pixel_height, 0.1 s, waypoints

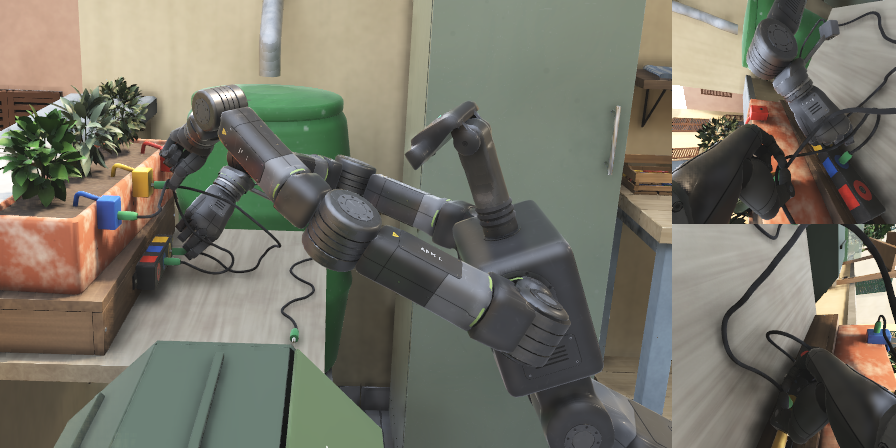R -266 561 1565, -62 77 14, -5 14 -99, 0, tips 18 37 106, 19 52 108, 7 45 62, -10 43 56, -22 42 51. L -284 416 1506, -59 81 -2, 2 -1 -100, 0, tips 18 -37 107, 19 -51 108, 7 -45 63, -10 -43 56, -22 -42 51. Base. Camera 600, 1 30 95, 100 -4 0

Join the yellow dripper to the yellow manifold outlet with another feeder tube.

R179253037499499501501t502515492i503487491m500499501r500500500l501499501 L160190180500500501500t502482490i503515490m500500500r500500500l501500501 B500500500
